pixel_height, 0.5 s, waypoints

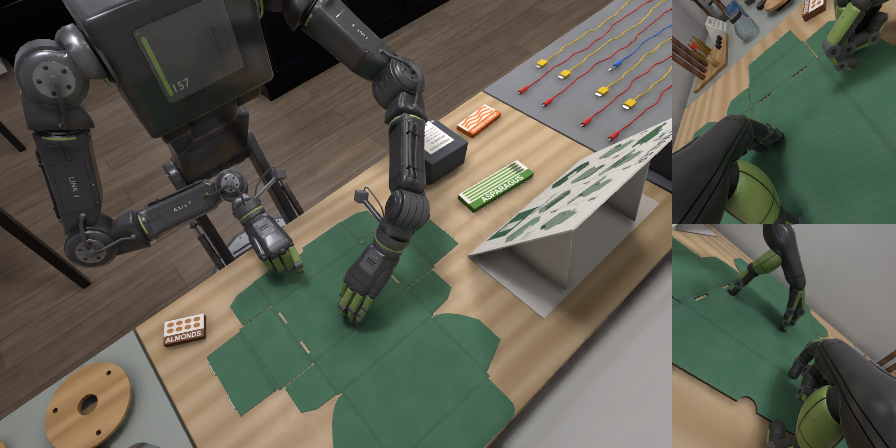R -181 799 468, 20 95 -25, 58 -32 -75, 31, tips 16 15 107, 16 79 108, 6 44 74, -10 40 66, -21 39 59. L -24 792 392, -1 100 -2, 74 2 67, 96, tips 15 10 123, 21 -104 125, 4 -105 124, -12 -105 122, -28 -103 103. Base. Camera 807, -8 81 58, 99 10 0

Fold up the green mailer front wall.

R290262024475500480499t500501500i500499499m500500500r500501500l500500501 L362292006502500499488t501496501i500500500m499502502r500499500l500500500 B499500500
